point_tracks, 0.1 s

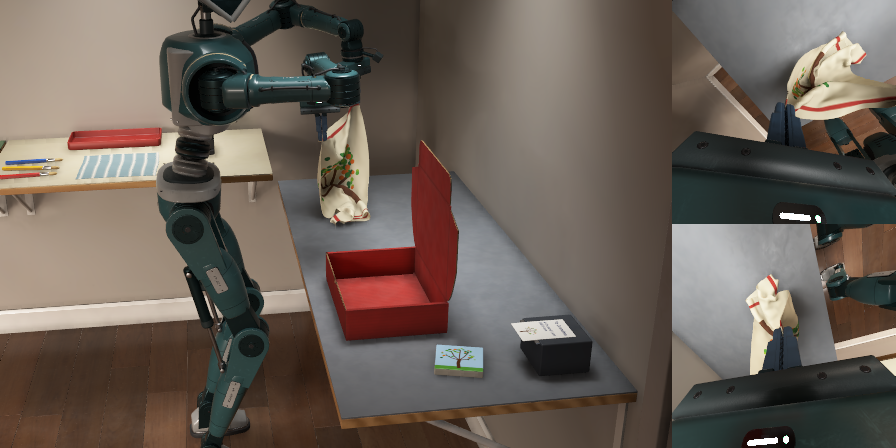R -38 -251 2585, 7 91 40, -100 6 3, 2. L 58 -377 2743, 7 92 38, -64 34 -69, 2. Base. Camera 996, -1 -93 -38
0: (318.4, 94.2, 2.538)
1: (325.4, 134.8, 2.585)
2: (317.7, 135.3, 2.586)
10: (351.8, 59.3, 2.697)
11: (352.0, 99.4, 2.736)
12: (356.6, 97.7, 2.751)
base: (0.000, 0.000, 0.000)

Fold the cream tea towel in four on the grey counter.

0: (313.8, 85.2, 2.507)
1: (320.9, 126.5, 2.555)
2: (313.8, 127.2, 2.553)
10: (342.1, 51.3, 2.683)
11: (343.7, 91.7, 2.721)
12: (346.5, 90.0, 2.737)
